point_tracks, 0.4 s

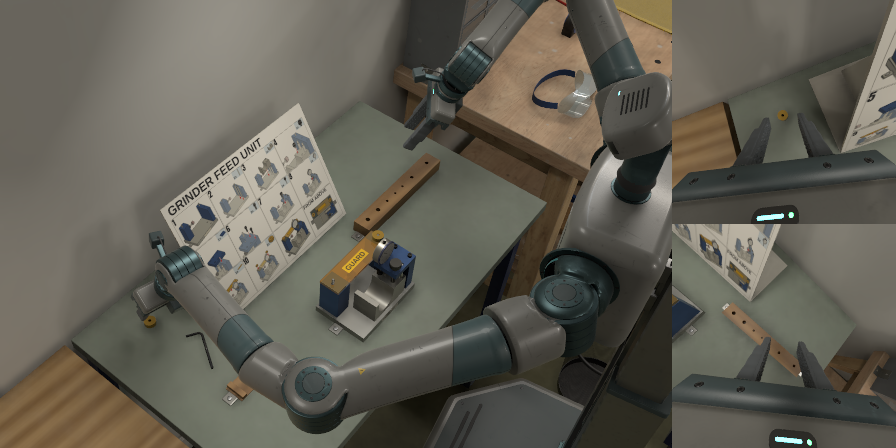R 171 -205 1903, -40 47 79, 9 -84 54, 49. L -367 168 1686, -36 33 87, 77 -43 48, 51. Camera 1487, 4 -65 -76
0: (435.4, 103.1, 1.809)
1: (409.0, 145.3, 1.885)
2: (410.3, 121.9, 1.922)
10: (165.3, 290.1, 1.581)
11: (169.6, 297.5, 1.703)
12: (139.3, 314.0, 1.669)

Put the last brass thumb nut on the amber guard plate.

0: (435.3, 103.1, 1.809)
1: (408.9, 145.4, 1.885)
2: (410.2, 121.9, 1.922)
10: (157.3, 298.9, 1.618)
11: (161.1, 302.8, 1.740)
12: (133.2, 322.1, 1.706)
